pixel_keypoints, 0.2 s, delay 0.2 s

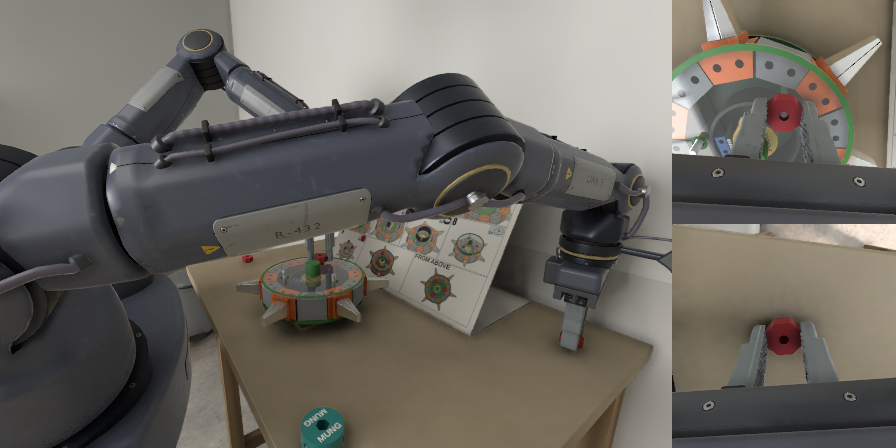R 358 168 474, 1 97 24, -72 17 -68, 26. L -32 62 628, 1 97 24, 96 -8 27, 26. Base. Camera 300, -2 -97 -24

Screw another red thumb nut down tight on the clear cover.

R747553500734660482732669519 L481457501486547481479544521 B500500500
